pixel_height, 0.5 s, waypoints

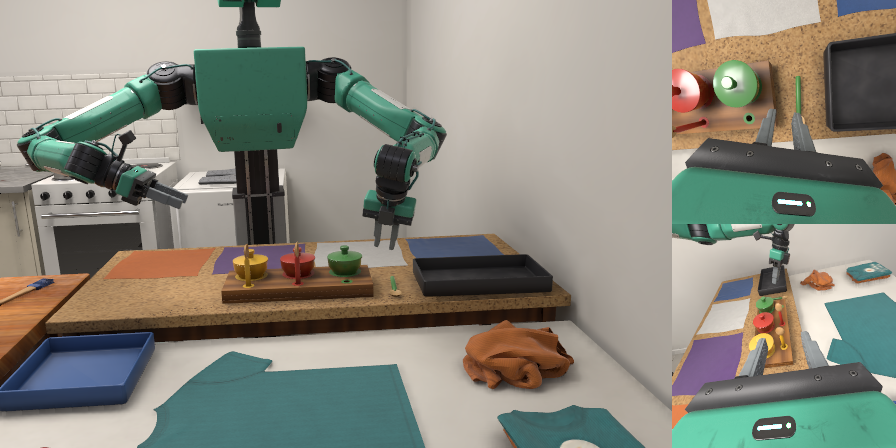R -353 255 1254, 90 43 5, 5 -1 -100, 50. L 102 380 1304, -9 94 34, 96 17 -23, 24. Base. Camera 503, -1 25 97, 100 3 0

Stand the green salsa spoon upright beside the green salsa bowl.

R178199248 L392258081519479479500 B500500500
